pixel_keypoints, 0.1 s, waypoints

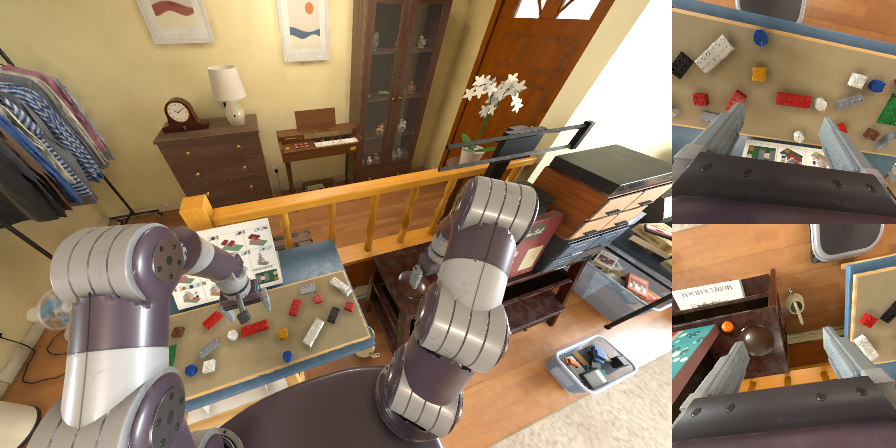R 301 182 736, 0 73 69, -96 20 -21, 94. L -258 263 676, 0 73 69, -96 20 -21, 94. Base. Camera 882, 0 -72 -69

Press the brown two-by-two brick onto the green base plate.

R601547499605574499575587499 L402597499394636500433620500 B500500500
